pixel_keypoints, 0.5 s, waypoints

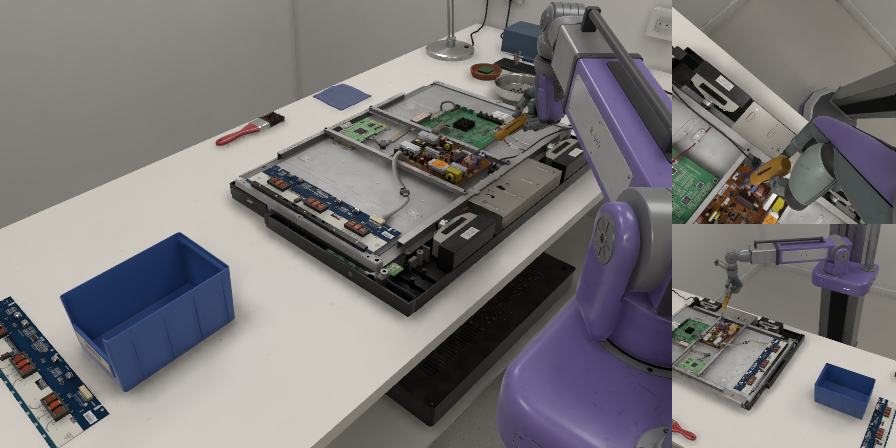R 393 -214 1272, -45 32 83, 54 84 -3, 3, tips 14 29 121, 16 61 122, 7 33 70, -8 29 64, -18 31 57. Camera 1596, -2 -80 -59

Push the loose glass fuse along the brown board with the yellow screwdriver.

R730302501683340501688350501t505532485i505467486m500500501r500500500l501500500
